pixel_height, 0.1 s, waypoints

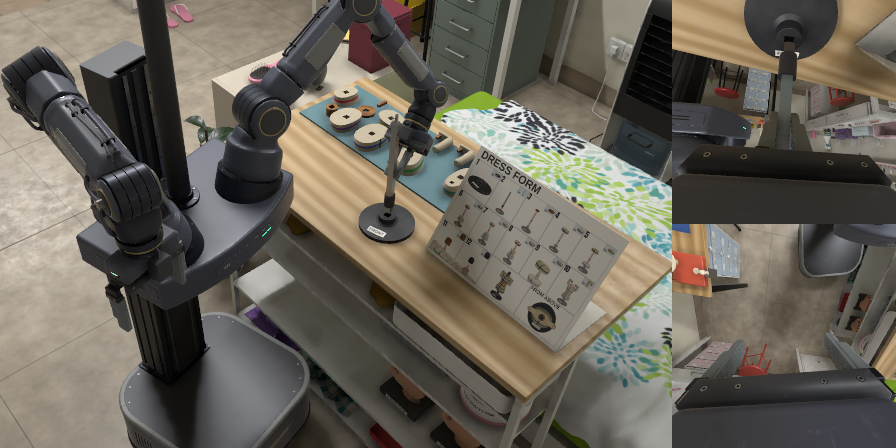R -268 887 774, 0 100 0, 56 0 83, 110. L 173 1148 1433, -42 64 -64, 83 -1 -55, 16. Base. Camera 1320, 2 68 73, 100 -3 0

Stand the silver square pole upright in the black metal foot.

R152298433500500500500 L391175161499501501484 B500500499
